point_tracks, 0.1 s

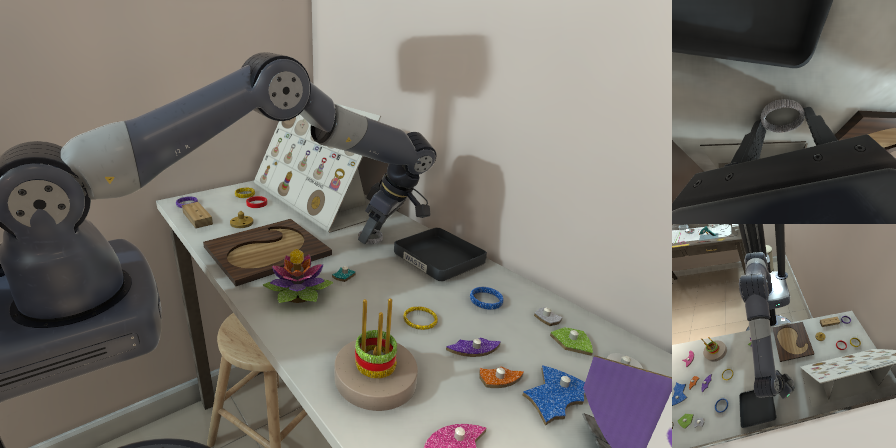R 81 19 1035, -36 73 57, -50 37 -79, 58. Base. Camera 1286, 0 -90 -44
0: (392.0, 191.4, 0.966)
1: (376.7, 224.8, 1.066)
2: (362.2, 237.6, 1.004)
base: (0.000, 0.000, 0.000)

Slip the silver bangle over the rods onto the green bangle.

0: (393.1, 182.6, 0.941)
1: (377.0, 218.0, 1.039)
2: (363.2, 229.8, 0.982)
